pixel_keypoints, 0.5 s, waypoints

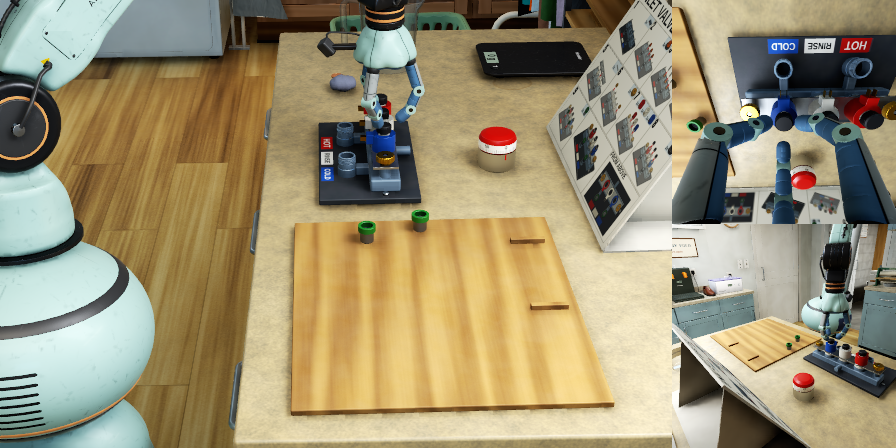R 78 -174 1736, 3 86 51, 50 -45 74, 31, tips 0 -23 146, 20 11 146, -21 11 146. Base. Camera 1697, -2 -87 -50

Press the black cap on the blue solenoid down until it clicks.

R547226500541341501553326498t500504501i496498501m504499501 B500500500
